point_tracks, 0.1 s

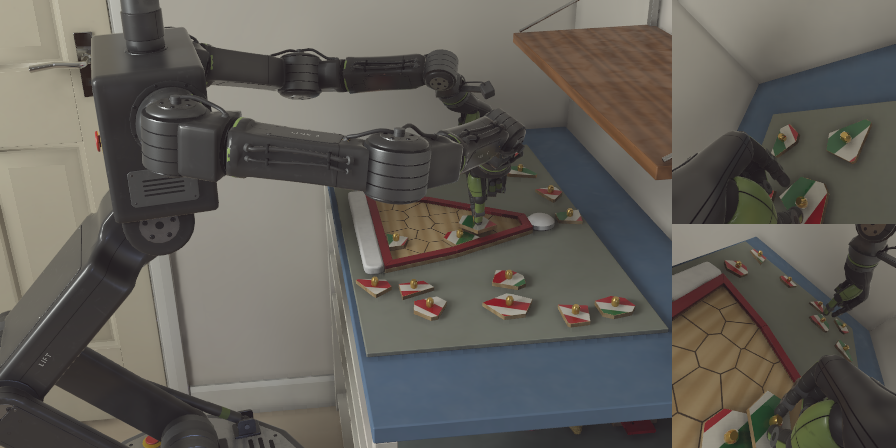R 258 -18 1605, 4 90 44, -1 -44 90, 2, tips 15 34 124, 16 57 126, 7 44 65, -10 43 57, -21 41 52. L 302 -162 1886, 4 90 44, -71 34 -62, 12, tips 15 -28 124, 15 -66 126, 6 -44 74, -10 -41 66, -21 -39 59. Base. Camera 757, -4 -90 -44
0: (478.3, 152.1, 1.551)
1: (477.0, 215.8, 1.595)
2: (475.1, 210.6, 1.614)
3: (0.015, 0.034, 0.124)
4: (0.016, 0.057, 0.126)
5: (0.007, 0.044, 0.065)
6: (-0.010, 0.043, 0.057)
7: (-0.021, 0.041, 0.052)
10: (476.8, 93.9, 1.834)
11: (470.7, 149.7, 1.876)
12: (479.8, 145.4, 1.896)
13: (0.015, -0.028, 0.124)
14: (0.015, -0.066, 0.126)
15: (0.006, -0.044, 0.074)
16: (-0.010, -0.041, 0.066)
17: (-0.021, -0.039, 0.059)
base: (0.000, 0.000, 0.000)

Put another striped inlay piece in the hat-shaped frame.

0: (478.4, 152.0, 1.551)
1: (477.1, 215.5, 1.595)
2: (475.4, 210.7, 1.613)
3: (0.016, 0.041, 0.122)
4: (0.017, 0.049, 0.123)
7: (-0.021, 0.042, 0.052)
10: (476.6, 94.2, 1.833)
11: (470.5, 149.9, 1.876)
12: (479.4, 145.7, 1.895)
13: (0.015, -0.027, 0.123)
14: (0.015, -0.065, 0.125)
15: (0.006, -0.043, 0.074)
